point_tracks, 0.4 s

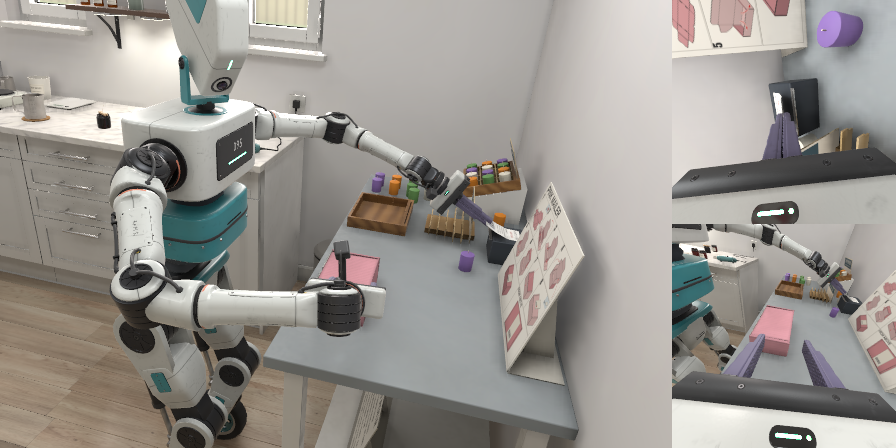R 32 122 973, 11 -1 99, 99 13 -11, 70. L 452 -10 1484, 80 60 5, -55 70 45, 0. Base. Camera 1554, 7 -90 -42
0: (346.1, 294.6, 0.854)
1: (328.7, 282.1, 0.978)
2: (374.2, 288.6, 0.968)
10: (454.3, 195.7, 1.478)
11: (483.6, 222.1, 1.489)
12: (488.3, 217.3, 1.480)
base: (0.000, 0.000, 0.000)

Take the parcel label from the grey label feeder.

0: (346.1, 294.7, 0.854)
1: (328.7, 282.2, 0.978)
2: (374.1, 288.7, 0.968)
10: (462.4, 178.5, 1.451)
11: (492.2, 205.4, 1.462)
12: (496.9, 200.5, 1.453)
